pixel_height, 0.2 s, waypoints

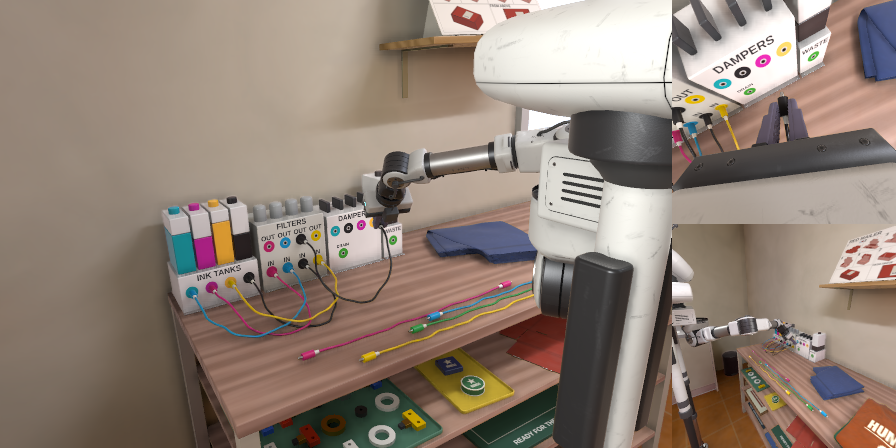R 93 380 1169, -13 74 65, 98 -1 21, 13. Base. Camera 532, -2 31 95, 100 6 0

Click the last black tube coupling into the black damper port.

R369223150500480500487
